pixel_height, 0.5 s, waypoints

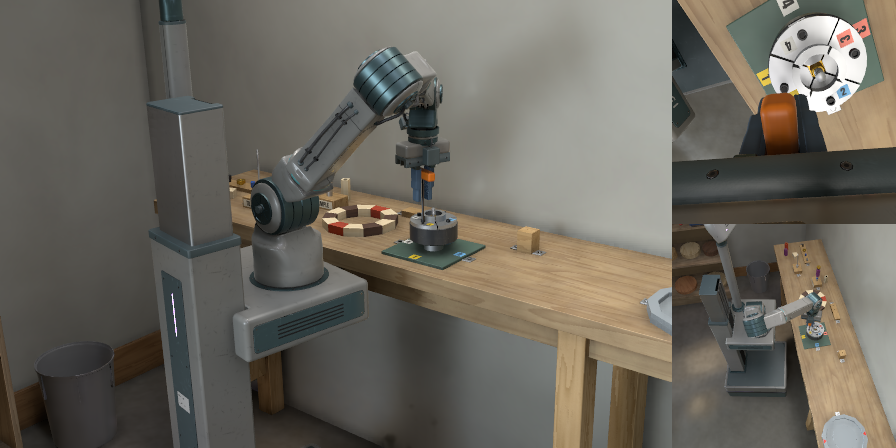R 167 577 1879, -2 100 1, 90 1 45, 17. Base. Camera 720, -1 32 95, 100 4 0

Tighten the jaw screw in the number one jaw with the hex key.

R422194144498624500483
